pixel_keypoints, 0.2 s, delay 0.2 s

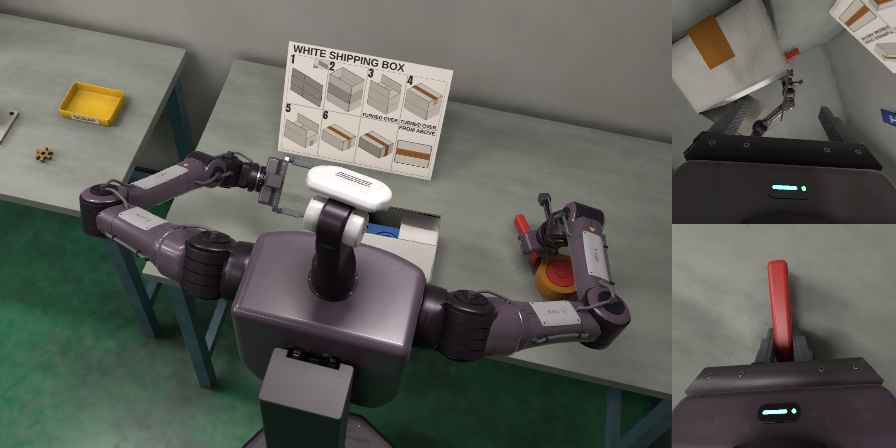R 486 59 1912, -11 24 96, 96 -22 17, 22. L -55 -75 1810, 97 23 12, 23 -97 5, 104. Base. Camera 1639, 3 -55 -84

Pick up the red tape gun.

R711517500689534501696532499 L427433500 B500500500
